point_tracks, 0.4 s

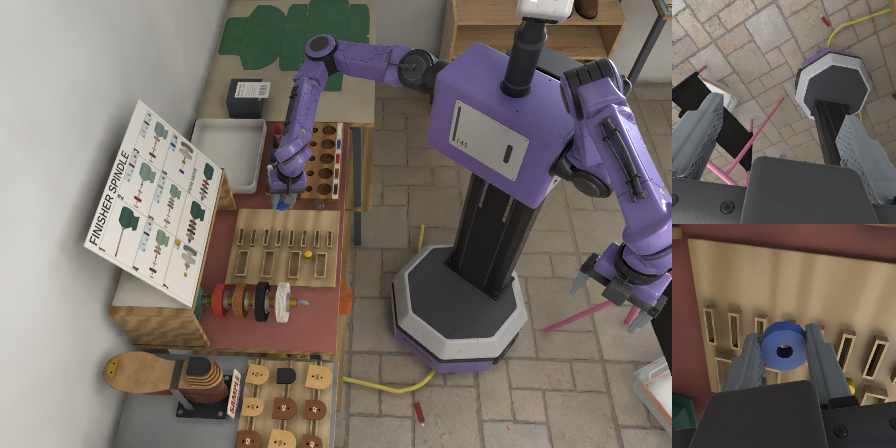R -151 -60 1563, -21 55 81, 96 -5 29, 35. L 451 135 929, 4 57 82, -73 -55 42, 94. Camera 1347, -4 -57 -82
0: (287.5, 175.1, 1.466)
1: (271.7, 202.0, 1.555)
2: (290.8, 201.2, 1.571)
10: (634.1, 267.3, 0.831)
11: (574.2, 283.7, 0.953)
12: (637.6, 325.1, 0.905)

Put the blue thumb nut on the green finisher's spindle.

0: (312.1, 188.5, 1.423)
1: (282.8, 210.1, 1.496)
2: (296.7, 212.1, 1.520)
10: (633.9, 267.4, 0.831)
11: (574.0, 283.7, 0.953)
12: (637.4, 325.2, 0.905)
